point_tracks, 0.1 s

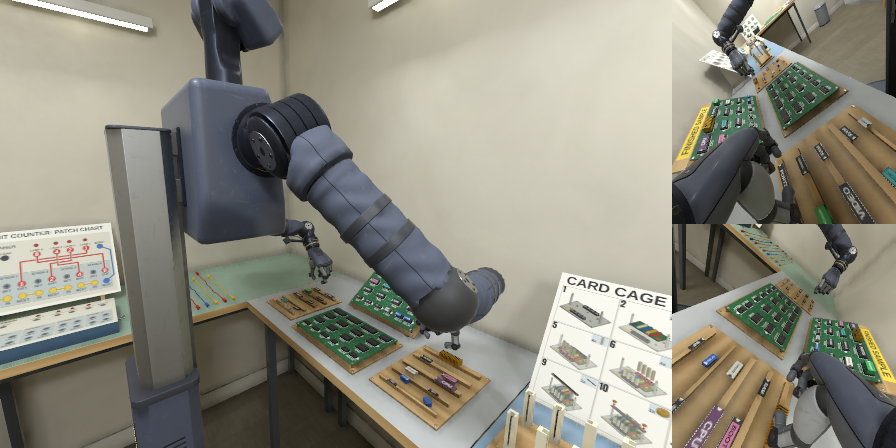R 264 313 787, 0 98 18, -62 -14 77, 27, tips 16 18 107, 16 76 108, 6 43 74, -10 40 66, -21 39 59. L -70 231 1185, 1 98 18, -62 -14 77, 27, tips 16 -18 107, 16 -76 108, 6 -44 73, -10 -40 65, -21 -39 59. Base. Camera 506, 0 -98 -18
0: (438.9, 299.8, 0.765)
1: (444.1, 347.0, 0.769)
2: (428.4, 339.0, 0.805)
3: (0.016, 0.018, 0.107)
4: (0.016, 0.076, 0.108)
5: (0.006, 0.043, 0.074)
6: (-0.010, 0.040, 0.066)
7: (-0.021, 0.039, 0.059)
10: (316.8, 252.3, 1.163)
11: (313.9, 280.0, 1.203)
12: (320.8, 283.5, 1.167)
13: (0.016, -0.018, 0.107)
14: (0.016, -0.076, 0.108)
15: (0.006, -0.044, 0.073)
16: (-0.010, -0.040, 0.065)
17: (-0.021, -0.039, 0.059)
base: (0.000, 0.000, 0.000)

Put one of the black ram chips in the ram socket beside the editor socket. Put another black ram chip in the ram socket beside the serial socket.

0: (429.8, 305.6, 0.771)
1: (434.9, 352.3, 0.775)
2: (420.1, 344.3, 0.810)
3: (0.017, 0.020, 0.106)
4: (0.016, 0.075, 0.107)
5: (0.006, 0.043, 0.075)
6: (-0.010, 0.040, 0.067)
7: (-0.021, 0.039, 0.060)
10: (311.0, 260.1, 1.131)
11: (308.3, 288.4, 1.170)
12: (315.1, 292.1, 1.135)
13: (0.017, -0.020, 0.106)
14: (0.016, -0.075, 0.107)
15: (0.006, -0.044, 0.074)
16: (-0.011, -0.040, 0.066)
17: (-0.020, -0.039, 0.060)
